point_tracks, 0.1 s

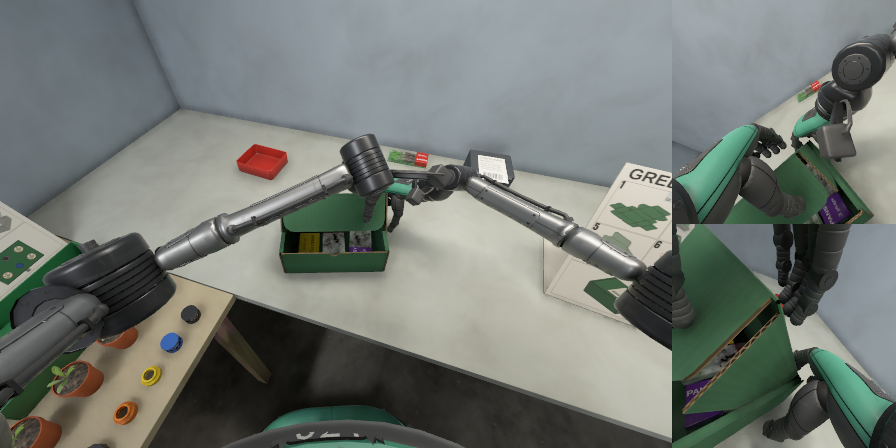R 107 -21 695, -26 67 69, -64 -66 40, 76, tips 15 2 124, 23 93 125, 7 92 125, -10 40 66, -21 39 60. L 67 -52 567, 0 55 84, -11 83 -54, 72, tips 16 -2 124, 21 -89 126, 4 -89 126, -13 -89 121, -28 -91 108. Base. Head -3 46. Camera 576, 0 -64 -76
0: (396.6, 177.7, 0.612)
1: (390.5, 227.2, 0.676)
2: (364.3, 202.9, 0.714)
3: (0.015, 0.002, 0.124)
4: (0.023, 0.093, 0.125)
5: (0.007, 0.092, 0.125)
6: (-0.010, 0.040, 0.066)
7: (-0.021, 0.039, 0.060)
10: (373.8, 154.3, 0.466)
11: (366.0, 216.1, 0.542)
12: (368.1, 181.5, 0.592)
13: (0.016, -0.002, 0.124)
14: (0.021, -0.089, 0.126)
15: (0.004, -0.089, 0.126)
16: (-0.013, -0.089, 0.121)
17: (-0.028, -0.091, 0.108)
base: (0.000, 0.000, 0.000)
head: (-0.052, 0.804)

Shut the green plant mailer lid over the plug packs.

0: (396.3, 177.9, 0.612)
1: (390.1, 227.2, 0.676)
2: (364.3, 203.5, 0.714)
3: (0.015, 0.002, 0.125)
4: (0.024, 0.089, 0.125)
5: (0.006, 0.091, 0.125)
10: (372.6, 157.1, 0.473)
11: (364.9, 215.2, 0.554)
12: (367.2, 181.8, 0.598)
13: (0.015, -0.006, 0.124)
17: (-0.028, -0.092, 0.109)
